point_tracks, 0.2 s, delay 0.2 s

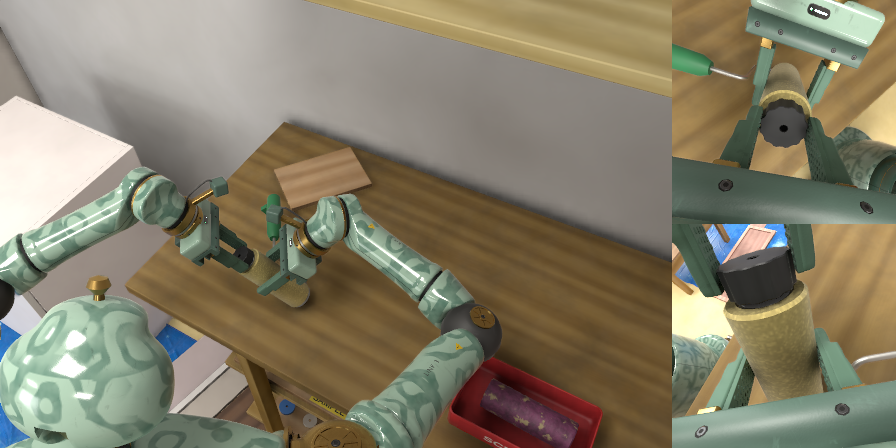R -135 99 1112, -68 53 51, -9 -75 66, 52. L -175 57 1060, 59 49 64, 15 72 -68, 41. Base. Camera 1778, -6 -65 -76
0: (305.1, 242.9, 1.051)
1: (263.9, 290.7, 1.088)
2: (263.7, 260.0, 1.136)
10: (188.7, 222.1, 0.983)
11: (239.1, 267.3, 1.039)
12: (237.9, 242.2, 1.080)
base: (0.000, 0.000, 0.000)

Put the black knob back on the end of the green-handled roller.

0: (304.6, 243.8, 1.053)
1: (263.2, 289.3, 1.093)
2: (262.8, 262.7, 1.134)
10: (189.5, 223.2, 0.983)
11: (231.5, 267.4, 1.056)
12: (246.9, 243.7, 1.064)
